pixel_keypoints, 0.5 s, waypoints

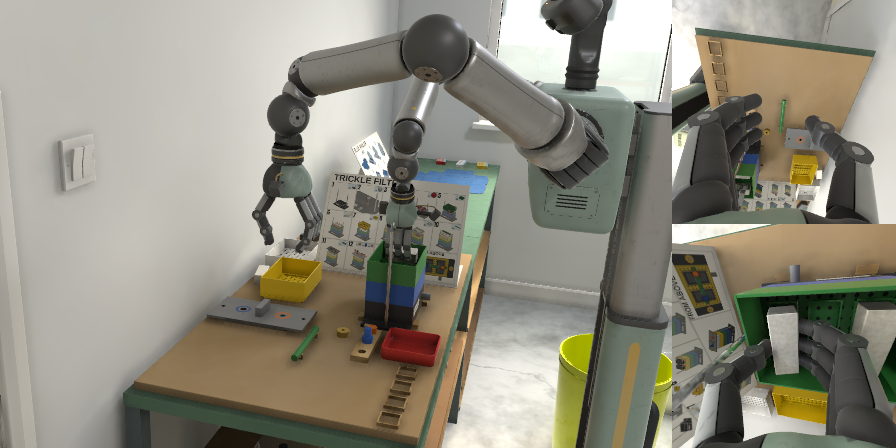R 168 66 1749, 3 87 49, -29 48 -83, 24, tips 0 -20 143, 23 21 146, 0 21 146, -23 21 146. L -94 28 1291, -4 96 28, -97 -10 23, 50, tips 0 34 145, 23 -33 147, 0 -34 147, -23 -34 147. Base. Camera 739, 4 -96 -29

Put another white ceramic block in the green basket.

R565481501565538498563546505t500529485i500483495m500483495r500483494 L451428500422515503478525496t500523500i500478500m500478500r500478500 B500500500
